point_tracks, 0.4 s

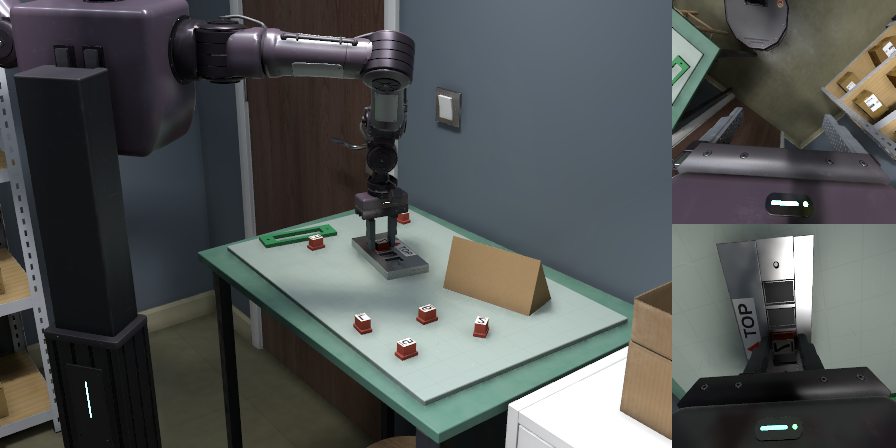R 103 43 1855, 2 92 38, -92 16 -35, 38. L -568 -368 1936, 2 92 38, -95 -10 29, 110. Base. Camera 797, -2 -92 -38
0: (380.7, 192.3, 1.809)
1: (392.0, 239.7, 1.865)
2: (368.8, 244.0, 1.845)
10: (88.3, 16.0, 1.890)
11: (71.5, 66.5, 1.955)
12: (119.0, 69.0, 1.917)
base: (0.000, 0.000, 0.000)

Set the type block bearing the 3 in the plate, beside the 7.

0: (380.9, 189.3, 1.806)
1: (394.1, 236.5, 1.864)
2: (367.0, 241.5, 1.841)
10: (88.3, 16.0, 1.890)
11: (71.6, 66.5, 1.954)
12: (119.0, 69.0, 1.916)
